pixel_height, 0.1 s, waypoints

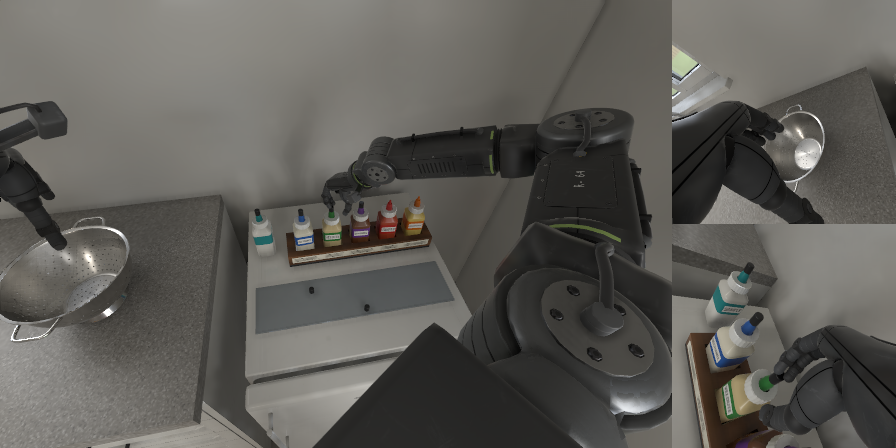R 5 510 532, -1 100 1, -77 -1 64, 31, tips 13 17 104, 20 60 104, 5 61 104, -8 35 55, -18 32 50. L -329 244 240, 0 100 0, 67 0 -75, 81, tips 13 10 103, 18 -89 104, 3 -90 105, -11 -90 102, -24 -88 86. Base. Head -42 47. Camera 692, 0 73 68, 100 0 0

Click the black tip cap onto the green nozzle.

R338208174499498499503t499499500i500503501m500503502r500499500l500500499 L050214447 B500500500 E500499
